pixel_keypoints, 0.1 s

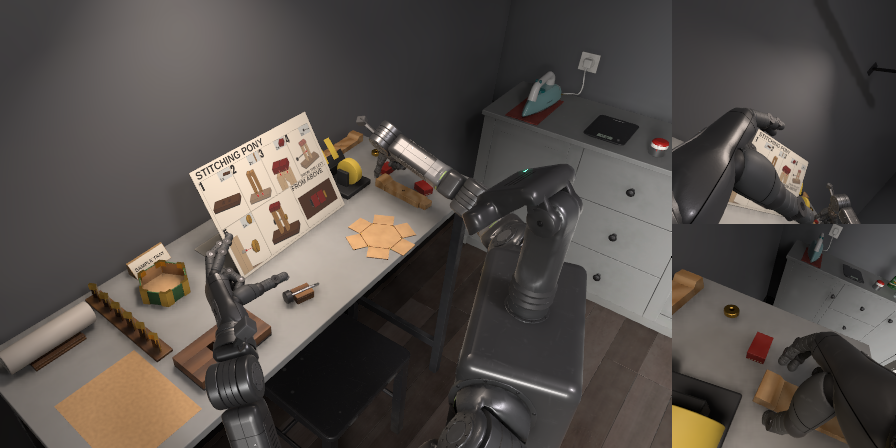R 152 -168 1732, -23 62 75, 69 -44 57, 60, tips 15 9 124, 24 84 125, 6 84 125, -10 40 66, -21 39 59. L -142 62 971, 47 -56 68, 84 52 -15, 96, tips 15 12 123, 23 -106 124, 6 -106 125, -10 -40 66, -21 -39 60. Base. Camera 1000, 0 -79 -61

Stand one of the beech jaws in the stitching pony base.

R561373503540424502558407504t500501500i500500500m500500500r500500500l501500500 L375620500445578500391525500t500500500i500500500r500500500l499500500 B500500500
